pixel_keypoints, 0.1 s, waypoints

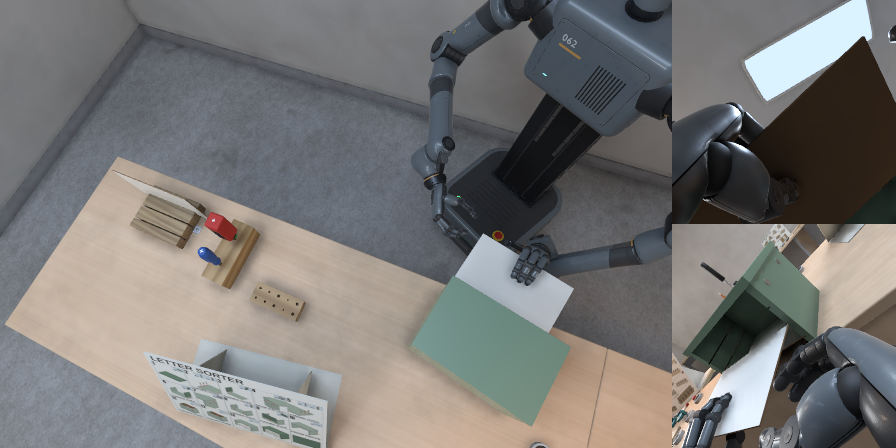R 366 -2 1047, 83 54 -14, -55 83 -6, 36, tips 17 21 124, 26 73 125, 6 73 124, -15 73 121. L 481 140 999, -63 69 -36, 13 55 83, 0, tips 17 -42 122, 24 -55 125, 6 -53 124, -13 -51 120. Base. Camera 1094, -9 -34 -94

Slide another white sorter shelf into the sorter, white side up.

R592464500 L698531499t505465480i497532480m500512493r501506497 B500500500
